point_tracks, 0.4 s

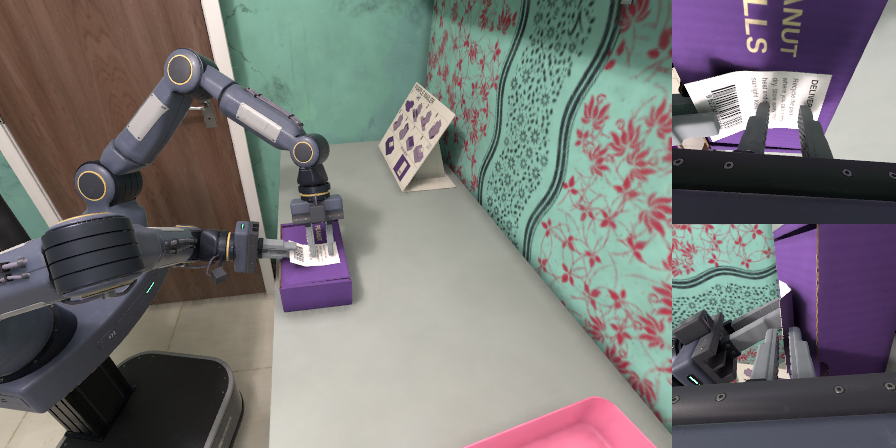R -102 58 800, 98 7 20, -17 81 55, 10. L -32 60 805, 10 96 27, 99 -12 6, 28. Base. Camera 1402, -4 -81 -58
0: (234.7, 245.8, 0.777)
1: (290.4, 243.7, 0.792)
2: (289.0, 254.0, 0.809)
10: (314.7, 197.6, 0.773)
11: (331.3, 248.0, 0.807)
12: (310.3, 250.6, 0.804)
base: (0.000, 0.000, 0.000)

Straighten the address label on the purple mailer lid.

0: (231.1, 246.1, 0.777)
1: (286.9, 243.1, 0.790)
2: (285.6, 254.8, 0.809)
10: (314.5, 199.0, 0.774)
11: (331.7, 249.1, 0.808)
12: (310.7, 251.9, 0.805)
